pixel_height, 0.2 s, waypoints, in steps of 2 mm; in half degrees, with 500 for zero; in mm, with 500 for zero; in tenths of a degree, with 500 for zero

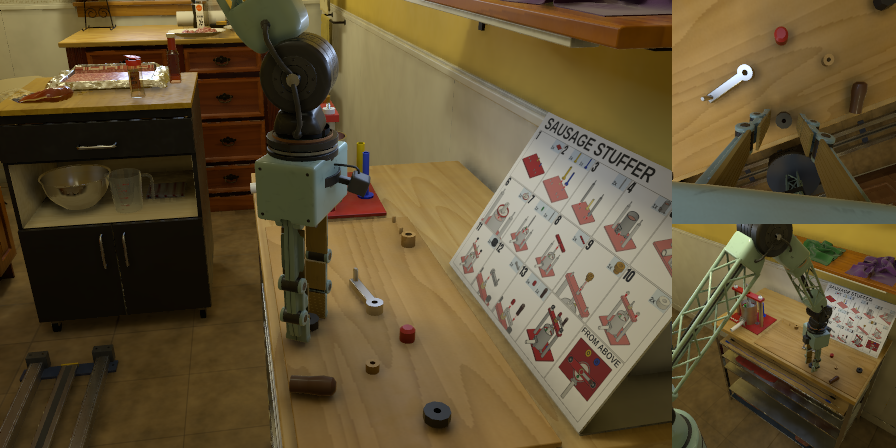R -43 473 747, 0 100 0, -35 0 -94, 53. Base. Camera 1378, 0 41 91, 100 1 0

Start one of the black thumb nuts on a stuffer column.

R307312452499499500460 B500500500
